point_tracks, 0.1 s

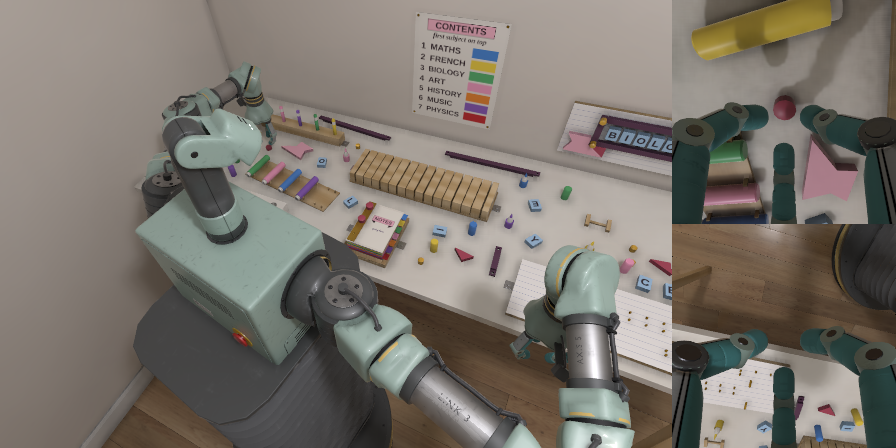R 363 224 784, 10 63 77, -73 -48 49, 30, tips 0 -23 146, 20 12 147, -20 11 146. L -242 -296 1507, 11 63 77, 21 -77 61, 29, tips 0 23 147, 19 -11 147, -20 -11 147. Base. Camera 996, -10 -63 -77
0: (556.2, 316.1, 0.692)
1: (550.2, 356.1, 0.771)
2: (523.9, 339.0, 0.796)
3: (0.000, -0.023, 0.146)
4: (0.020, 0.012, 0.147)
5: (-0.020, 0.011, 0.146)
10: (256.7, 108.5, 1.415)
11: (267.3, 132.9, 1.522)
12: (262.9, 142.2, 1.492)
13: (0.000, 0.023, 0.147)
14: (0.019, -0.011, 0.147)
15: (-0.020, -0.011, 0.147)
base: (0.000, 0.000, 0.000)

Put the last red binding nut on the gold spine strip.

0: (556.1, 316.0, 0.692)
1: (550.2, 356.1, 0.771)
2: (523.9, 338.9, 0.796)
10: (258.7, 115.6, 1.437)
11: (269.1, 139.1, 1.544)
12: (264.8, 148.5, 1.514)
14: (0.020, -0.011, 0.147)
15: (-0.020, -0.012, 0.147)
